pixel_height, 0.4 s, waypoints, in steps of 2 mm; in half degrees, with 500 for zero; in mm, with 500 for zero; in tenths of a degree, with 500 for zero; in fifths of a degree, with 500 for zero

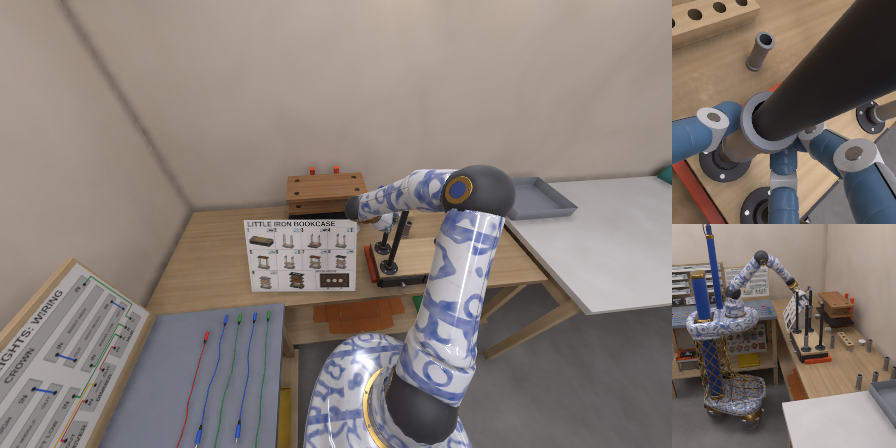R 209 586 589, 59 66 47, 61 1 -79, 16, tips 0 -36 146, 5 3 147, -5 3 148. Base. Head -6 46. Camera 1609, 0 72 70, 100 0 0

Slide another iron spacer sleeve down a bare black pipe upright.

R388234472500500500508t500514496i479488485m521488484
